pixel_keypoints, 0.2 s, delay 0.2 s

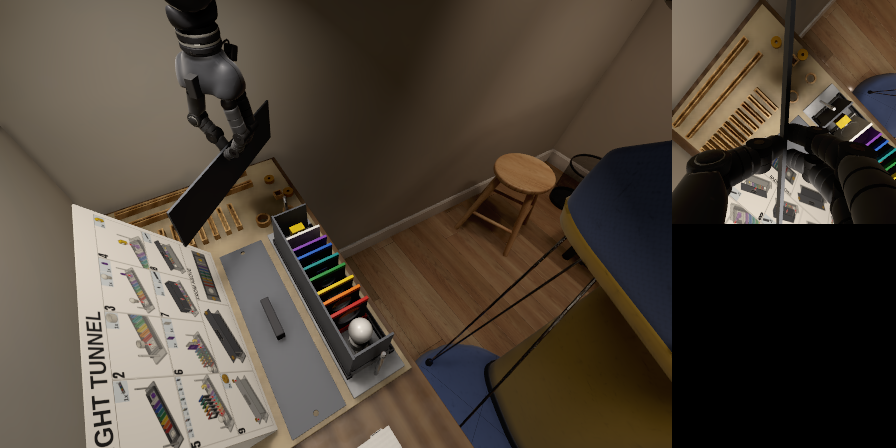R -210 -154 604, -6 61 79, 94 30 -16, 0, tips 0 -10 175, 15 10 178, -15 11 177. Base. Camera 663, 1 -62 -78

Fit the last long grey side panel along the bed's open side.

R430323431436413438446413444t500518491i500480490m500482491 B500500500
